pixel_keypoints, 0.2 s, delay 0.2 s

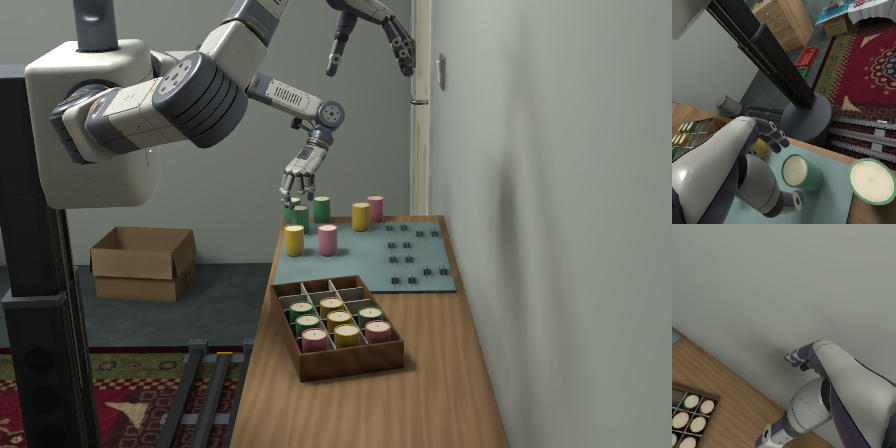R 52 -246 1354, 2 94 34, 100 -4 5, 96, tips 15 -12 123, 21 106 124, 4 106 125, -13 107 122, -28 104 102. L -91 -62 2174, 2 94 34, 66 -27 70, 59, tips 15 -10 124, 24 -84 125, 6 -84 125, -10 -40 66, -21 -39 60. Base. Camera 786, -2 -94 -34

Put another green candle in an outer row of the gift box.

R531151500 L462408504472471501454480506t500492500i500509500m500509500r500500500l501500499 B500500500
